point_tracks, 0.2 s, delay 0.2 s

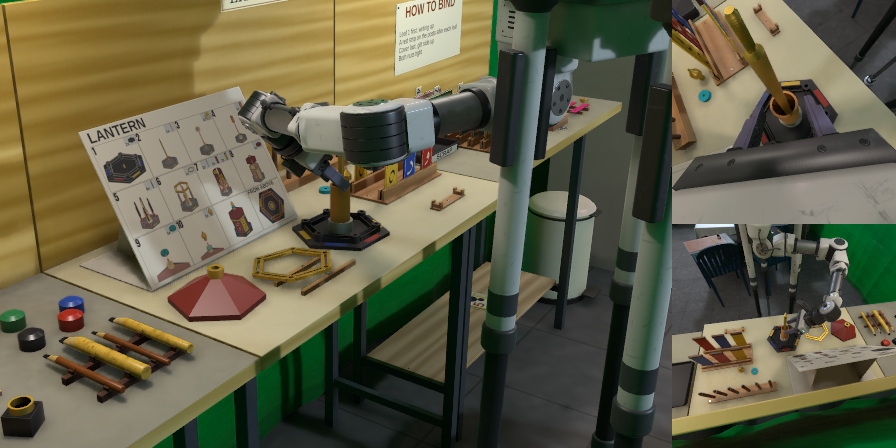R -3 -88 1691, 60 51 62, 53 33 -78, 54. Base. Camera 677, 0 -93 -38
0: (295.2, 144.4, 1.616)
1: (323.7, 173.4, 1.720)
2: (343.6, 184.1, 1.662)
base: (0.000, 0.000, 0.000)

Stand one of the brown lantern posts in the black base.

0: (285.2, 98.1, 1.581)
1: (315.5, 132.0, 1.681)
2: (334.0, 140.8, 1.625)
